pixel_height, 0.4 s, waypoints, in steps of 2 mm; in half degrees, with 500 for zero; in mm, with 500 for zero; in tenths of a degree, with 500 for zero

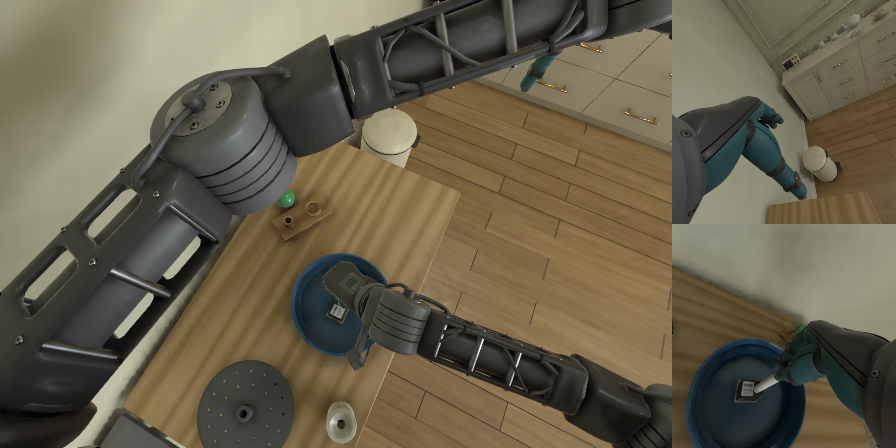R 10 682 110, 0 100 0, -66 0 75, 0, tips 15 43 124, 24 51 126, 7 52 125, -10 40 63. L 279 344 404, 4 98 18, -23 18 -96, 96, tips 15 12 123, 21 -106 124, 4 -106 125, -13 -107 122. Base. Camera 1614, 0 93 36, 100 0 0

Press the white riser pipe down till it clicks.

R340295461t501510497i499495498m500497499r500501496 L533045635500500500500 B500500500
